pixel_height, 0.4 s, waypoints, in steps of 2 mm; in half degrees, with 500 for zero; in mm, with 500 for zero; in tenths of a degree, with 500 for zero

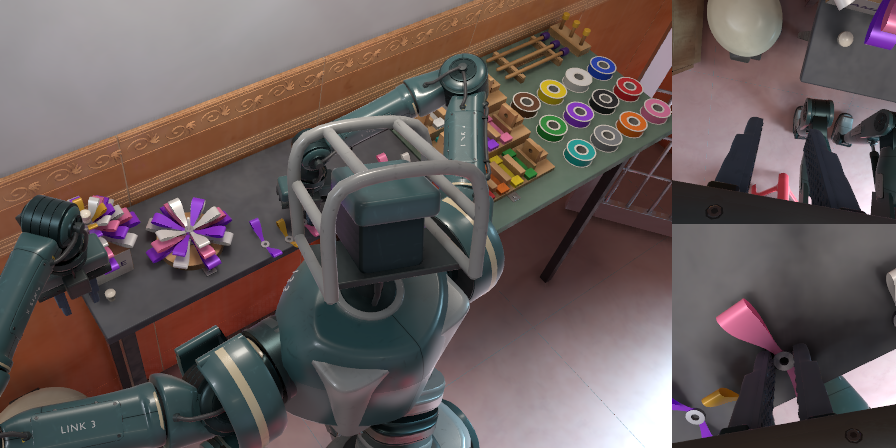R 57 1151 887, 0 100 0, 96 0 29, 17. L -299 994 575, 0 100 1, 82 0 57, 35. Base. Camera 1943, 9 79 60, 99 -11 0

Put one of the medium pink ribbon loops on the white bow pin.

R303216400500500500497 L078299474 B500500500
